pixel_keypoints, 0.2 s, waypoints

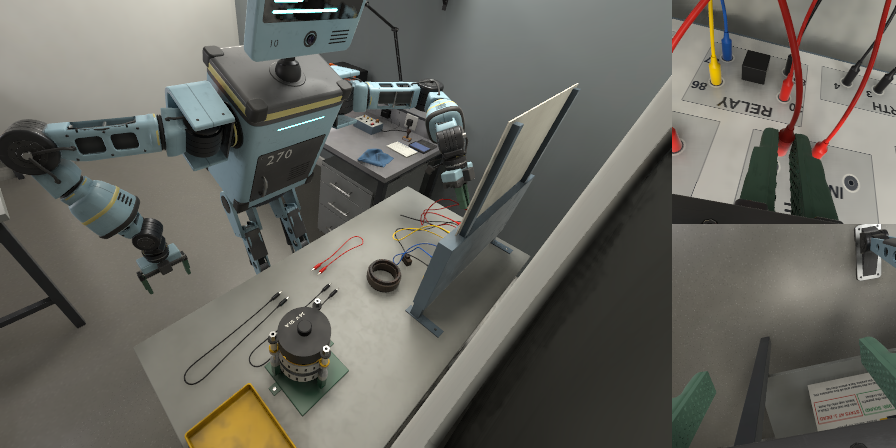R -543 182 1005, -8 73 67, 72 -43 55, 110. L 410 -63 980, 32 91 25, 71 -41 57, 11. Base. Camera 1563, 9 -75 -66

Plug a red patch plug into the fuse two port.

R322545500 L618415499628467496626471502 B500500500
